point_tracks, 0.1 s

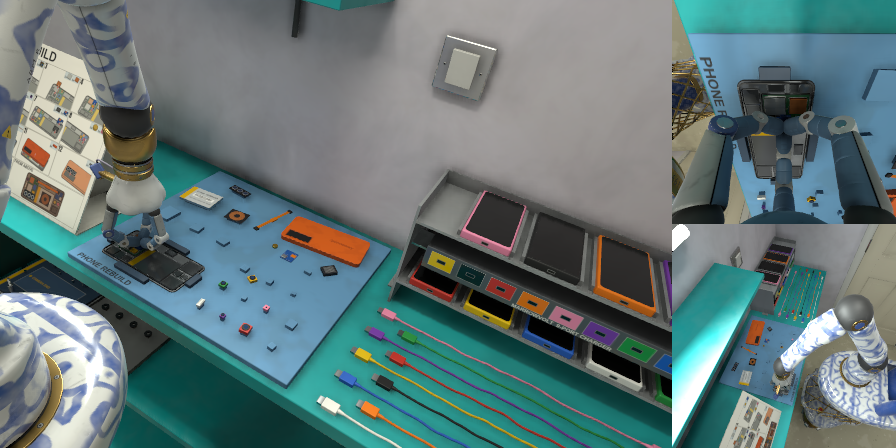R -350 36 810, -17 80 58, 84 -19 51, 1, tips 0 -9 133, 7 4 133, -8 4 133. Base. Camera 1375, 17 -80 -57
0: (134.8, 186.4, 0.741)
1: (134.8, 243.9, 0.805)
2: (146.8, 241.5, 0.815)
3: (0.000, -0.009, 0.133)
4: (0.007, 0.004, 0.133)
5: (-0.008, 0.004, 0.133)
base: (0.000, 0.000, 0.000)

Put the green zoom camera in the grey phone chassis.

0: (147.4, 188.0, 0.731)
1: (139.0, 248.4, 0.787)
2: (164.9, 241.8, 0.812)
3: (0.000, -0.021, 0.133)
4: (0.018, 0.011, 0.133)
5: (-0.019, 0.010, 0.133)
